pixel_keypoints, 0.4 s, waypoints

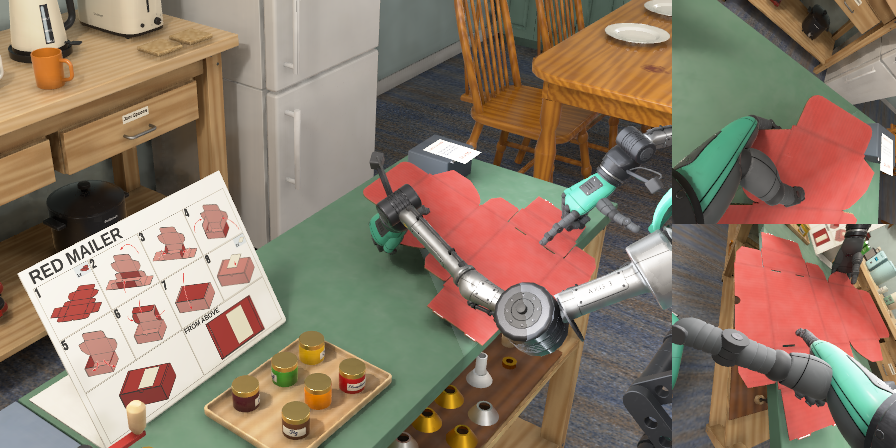R 511 26 1868, 4 78 62, -95 23 -22, 72, tips 122 1 32, 27 143 97, 5 33 82, -9 30 78, -19 32 73. L 141 -5 1785, 58 -2 82, 73 -44 -53, 75, tips 15 -2 124, 21 -92 126, 4 -91 125, -13 -93 122, -28 -94 108. Base. Camera 1805, 1 -86 -50

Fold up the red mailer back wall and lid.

R750462505762525502725537505t500500500i500501499m500500500r500500500l501500500 L537497500588478499550511501t500500500i500500500m500500500r500500500l500500500 B500500500
